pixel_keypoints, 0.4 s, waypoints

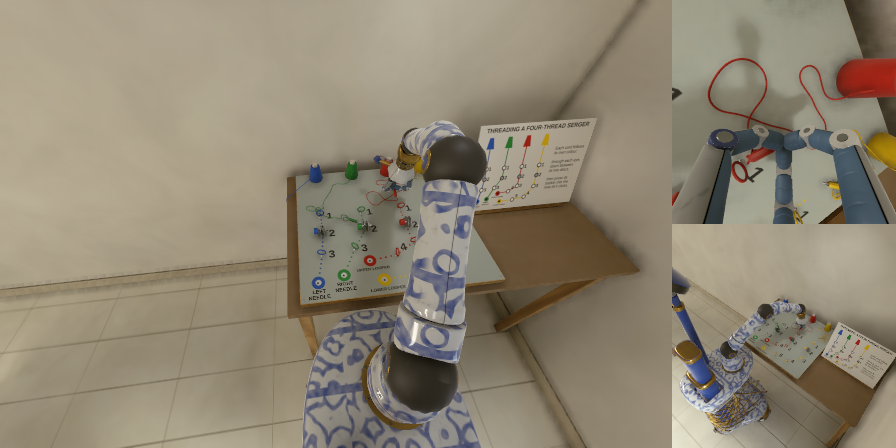R 220 -139 923, -2 39 92, 83 -50 23, 0, tips 0 -8 133, 6 4 132, -7 4 133. Base. Head -6 51. Camera 1457, 0 -62 -78

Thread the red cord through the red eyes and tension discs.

R567420505556449505560445505t500504498i496498497m504496496 B500500500 E501500
